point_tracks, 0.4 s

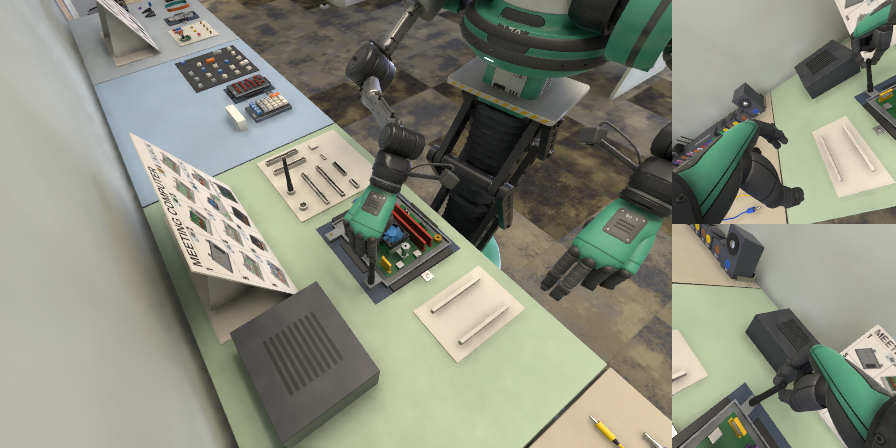R 72 58 683, 1 68 73, -56 61 -56, 0, tips 8 41 124, 25 54 125, 6 45 69, -10 42 62, -21 41 56. L 361 75 542, 4 61 79, 73 -56 39, 68, tips 16 -5 125, 23 -88 126, 6 -89 126, -10 -40 66, -21 -39 59. Base. Camera 703, -5 -61 -79
0: (375.6, 209.4, 0.595)
1: (373.7, 249.0, 0.689)
2: (368.6, 255.6, 0.678)
3: (0.008, 0.041, 0.124)
4: (0.025, 0.054, 0.125)
5: (0.006, 0.045, 0.069)
6: (-0.010, 0.042, 0.062)
7: (-0.021, 0.041, 0.056)
10: (609.2, 224.2, 0.448)
11: (577.3, 254.0, 0.560)
12: (550.8, 288.2, 0.525)
13: (0.016, -0.005, 0.125)
14: (0.023, -0.088, 0.126)
15: (0.006, -0.089, 0.126)
16: (-0.010, -0.040, 0.066)
17: (-0.021, -0.039, 0.059)
base: (0.000, 0.000, 0.000)

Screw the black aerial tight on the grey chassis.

0: (375.6, 209.5, 0.595)
1: (373.7, 249.0, 0.689)
2: (368.6, 255.8, 0.678)
3: (0.018, 0.048, 0.122)
4: (0.020, 0.048, 0.122)
5: (0.006, 0.045, 0.068)
7: (-0.021, 0.041, 0.055)
10: (609.2, 224.1, 0.448)
11: (577.3, 254.0, 0.560)
12: (550.8, 288.2, 0.525)
13: (0.015, -0.005, 0.125)
